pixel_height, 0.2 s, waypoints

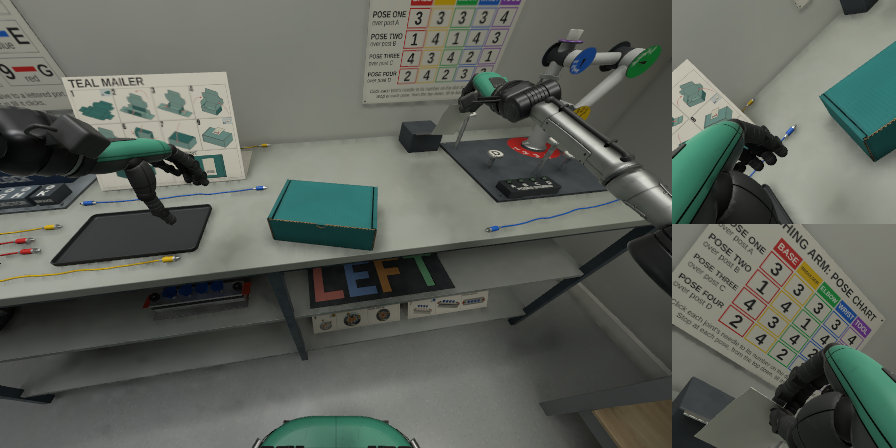R 351 214 663, 1 75 67, 0 -67 75, 0, tips 16 43 122, 21 53 124, 5 54 125, -12 50 122, -27 51 110. L -263 246 307, 11 99 12, -21 14 -97, 76, tips 15 -1 125, 21 -93 126, 4 -92 125, -12 -93 121, -28 -94 107. Base. Head 0 36. Camera 416, 0 71 70, 100 0 0

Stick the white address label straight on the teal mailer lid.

R463106202500500500500t501510496i499492497m499497499r500500500l500500500 L184196171500500500499t500500500i500500500m500500500r500500500l500501500 B500500500
